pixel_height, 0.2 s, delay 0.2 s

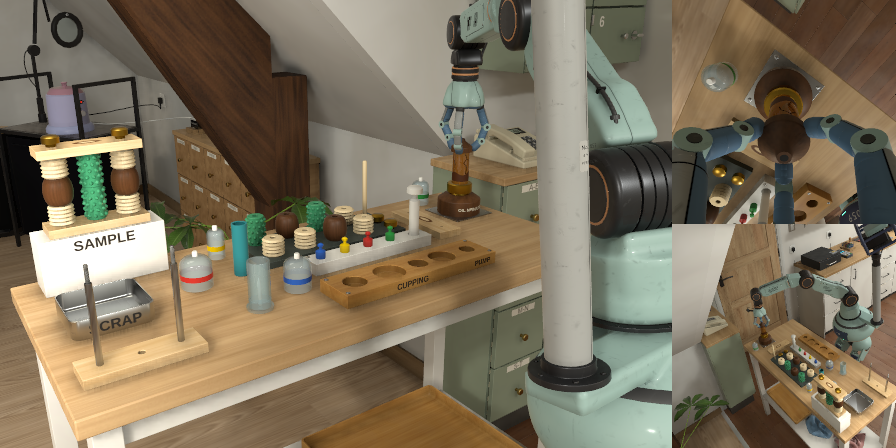R 285 322 1475, 1 100 0, 62 0 -78, 40, tips 0 -28 145, 24 14 146, -24 14 146. Base. Camera 482, 0 33 95, 100 1 0

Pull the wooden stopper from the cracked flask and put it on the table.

R463133188500501500485t500530485i464479475m536479475
